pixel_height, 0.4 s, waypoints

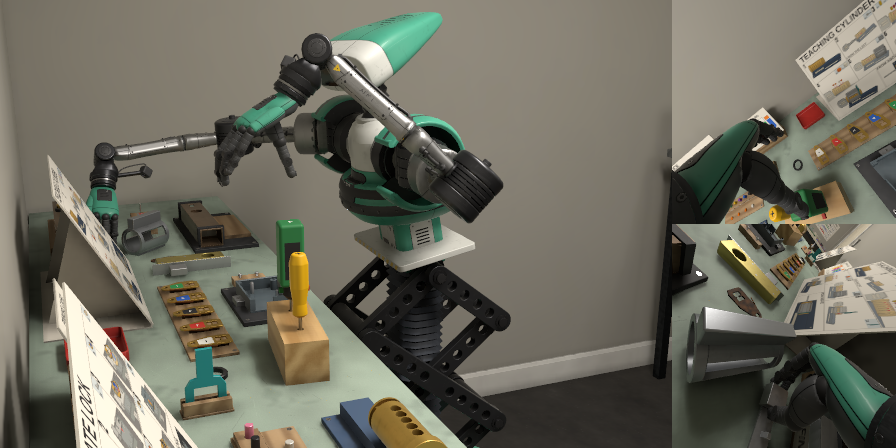R -555 556 1887, -14 99 -4, 30 0 -95, 24, tips 14 12 125, 27 49 125, 7 51 126, -10 43 56, -22 42 51. L -135 274 1338, 0 100 0, 94 0 34, 96, tips 15 12 123, 21 -106 124, 4 -106 125, -13 -107 122, -28 -104 102. Base. Camera 577, 0 26 97, 100 1 0

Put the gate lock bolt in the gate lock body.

R104211104500500500486t505530494i493486494m498486493r500500500l501500501 L256173303 B500500500
